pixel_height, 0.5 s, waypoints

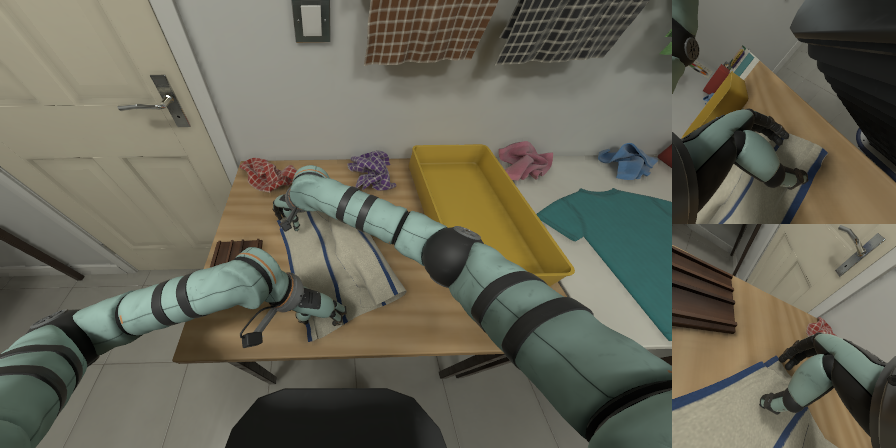R -129 517 421, 0 100 0, -73 0 68, 49, tips 12 8 104, 18 71 106, 3 69 106. L -32 517 158, 0 100 0, -100 0 -4, 48, tips 12 -9 105, 18 -69 105, 3 -70 105. Base. Head 0 43. Camera 543, 0 78 62, 100 0 0

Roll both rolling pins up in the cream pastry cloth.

R288224014500500500501t500501500i500500499m500501500 L319321014500500500501t500500500i500500500m500500500 B500500500
